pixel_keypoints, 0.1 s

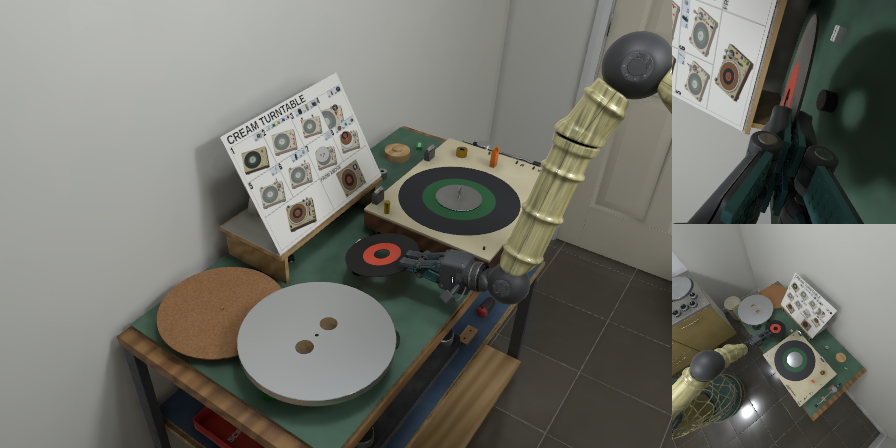R 169 85 1434, -82 -17 55, 17 84 51, 1. Base. Camera 1042, -1 -80 -60

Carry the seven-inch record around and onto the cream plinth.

R621568499570545491571552489 B500500500
